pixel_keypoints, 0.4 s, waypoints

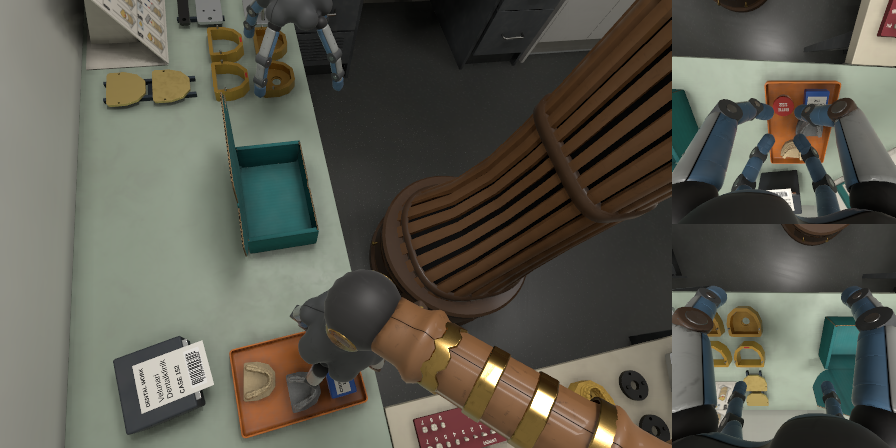R -88 -342 785, -12 39 91, -53 75 -39, 195, tips 0 -110 179, 110 0 179, 0 109 179, -110 0 179. L -5 200 656, -12 39 91, 86 50 -11, 49, tips 0 34 179, 34 0 178, 0 -34 179, -34 0 178. Base. Camera 1624, 12 -39 -91

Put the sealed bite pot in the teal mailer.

R457168500484207498425296501t500500500i500500500m500500500r500500500 L498670621508698602475666602t500500500i500500500m500500500r500500500 B500500500
